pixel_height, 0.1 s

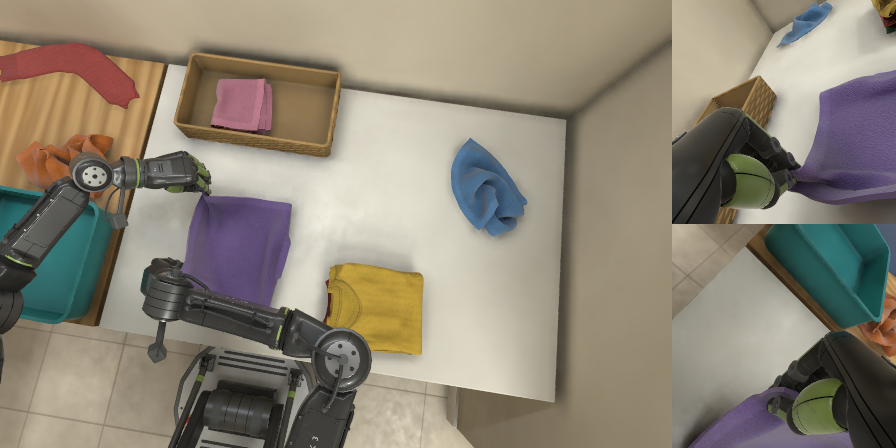R -338 819 22, 20 98 10, -97 17 20, 0, tips 17 42 125, 22 54 127, 4 49 126, -12 47 122, -27 49 109. L -308 819 241, 25 97 0, -93 24 -29, 0, tips 14 -46 123, 23 -52 126, 3 -49 127, -13 -46 122, -27 -49 109. Base. Camera 897, 0 98 19, 100 0 0

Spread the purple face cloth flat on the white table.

R178283060501500501500t506548466i495467482m501484491r500499500l500500500 L199188061500504500500t508458469i494532482m502515491r500500500l500500500 B500500500
